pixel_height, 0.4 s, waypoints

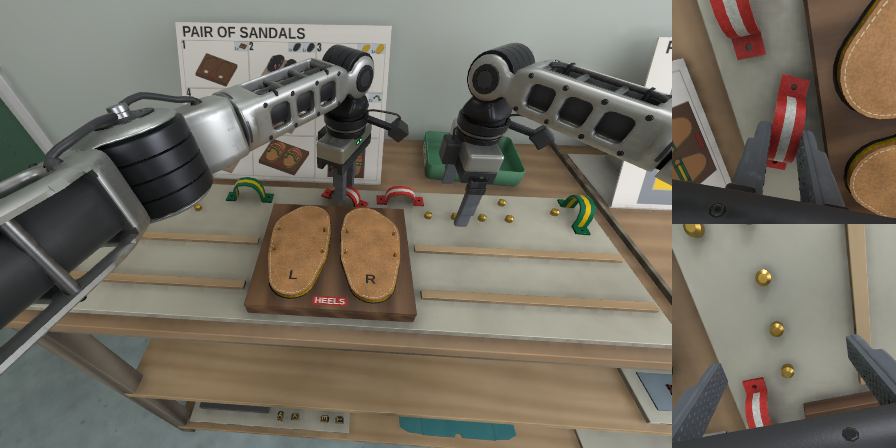R 209 360 413, 0 100 0, -6 -1 -100, 102. L 16 374 456, 0 100 0, -47 0 -88, 23. Base. Head 3 46. Camera 427, 0 72 69, 100 0 0

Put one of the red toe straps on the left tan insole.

R454196067 L332176102500480500494 B500500500 E499500
